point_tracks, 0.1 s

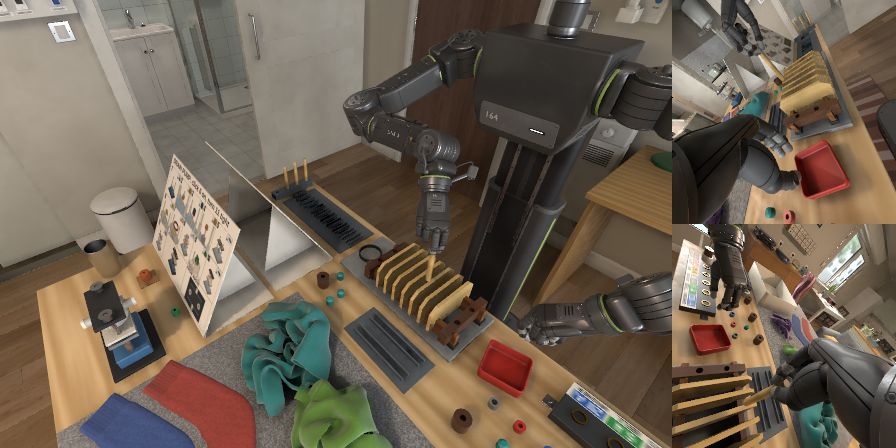R 207 48 725, 2 81 59, -14 59 -80, 3, tips 13 31 104, 20 44 105, 5 48 105, -9 36 47, -18 35 42. L 383 212 652, 2 76 65, 91 25 -32, 25, tips 13 -21 105, 20 -57 106, 6 -58 105, -9 -34 55, -18 -32 50. Base. Camera 734, -2 -76 -65
0: (443.1, 197.1, 0.654)
1: (433.5, 242.5, 0.734)
2: (434.4, 249.4, 0.716)
3: (0.013, 0.031, 0.104)
4: (0.020, 0.044, 0.105)
5: (0.005, 0.048, 0.105)
6: (-0.009, 0.036, 0.047)
7: (-0.018, 0.035, 0.042)
10: (565.5, 296.3, 0.574)
11: (552.3, 340.5, 0.644)
12: (526.1, 332.0, 0.659)
13: (0.013, -0.021, 0.105)
14: (0.020, -0.057, 0.106)
15: (0.006, -0.058, 0.105)
16: (-0.009, -0.034, 0.055)
17: (-0.018, -0.032, 0.050)
base: (0.000, 0.000, 0.000)

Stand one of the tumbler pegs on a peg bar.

0: (473.3, 209.6, 0.614)
1: (459.4, 257.5, 0.692)
2: (462.4, 264.2, 0.675)
3: (0.013, 0.044, 0.099)
4: (0.018, 0.039, 0.103)
5: (0.005, 0.039, 0.100)
6: (-0.009, 0.036, 0.046)
10: (565.4, 296.2, 0.574)
11: (552.1, 340.4, 0.645)
12: (525.9, 331.9, 0.659)
13: (0.012, -0.021, 0.105)
16: (-0.009, -0.034, 0.054)
